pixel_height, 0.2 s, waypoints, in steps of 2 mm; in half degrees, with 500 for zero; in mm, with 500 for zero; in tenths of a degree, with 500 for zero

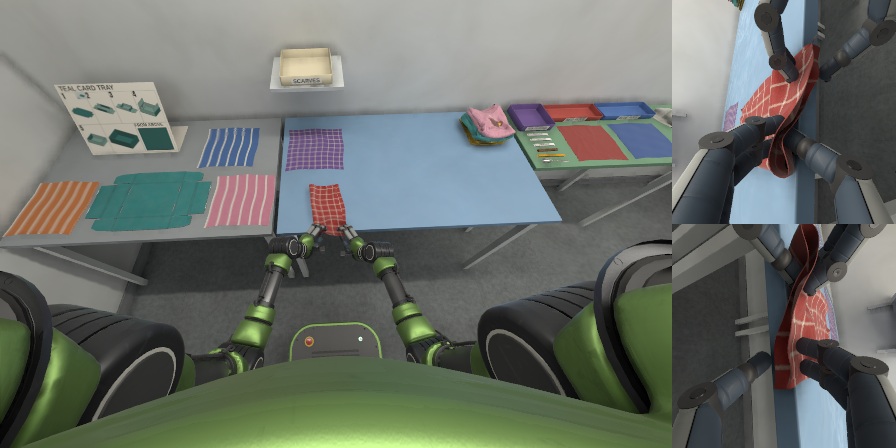R 24 879 434, -54 35 77, -1 -91 40, 24, tips 0 -20 145, 12 19 146, -12 21 147. L -55 855 433, 49 40 77, 1 88 -47, 0, tips 0 6 143, 12 -6 145, -12 -8 145. Base. Camera 1634, 0 88 48, 100 0 0

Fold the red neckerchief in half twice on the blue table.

R341232378496500500495t500504499i500497499m500496499 L321230389t500486493i500512495m500511495 B500500500
